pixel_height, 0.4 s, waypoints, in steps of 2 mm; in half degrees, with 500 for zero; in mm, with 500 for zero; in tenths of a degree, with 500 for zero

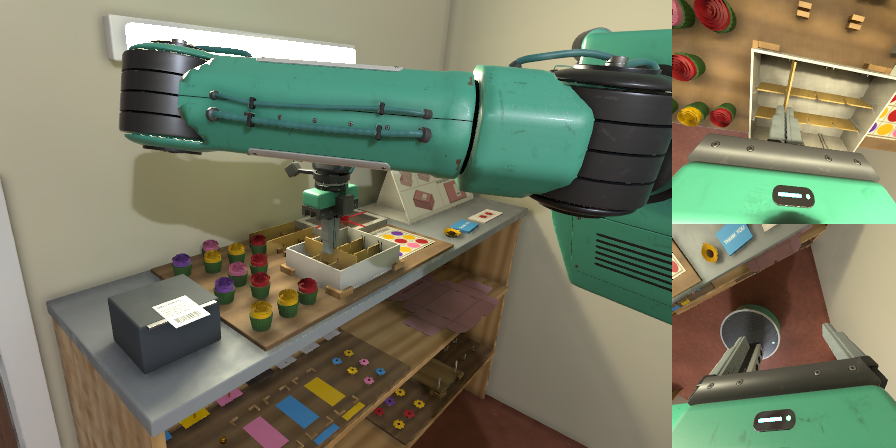R 576 122 1029, 0 100 0, 82 0 57, 110. L 2 323 773, 1 100 0, 67 -1 74, 1. Base. Camera 1195, 2 33 94, 100 -4 0

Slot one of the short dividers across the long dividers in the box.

R571138537 L328257424500500500499 B500500500
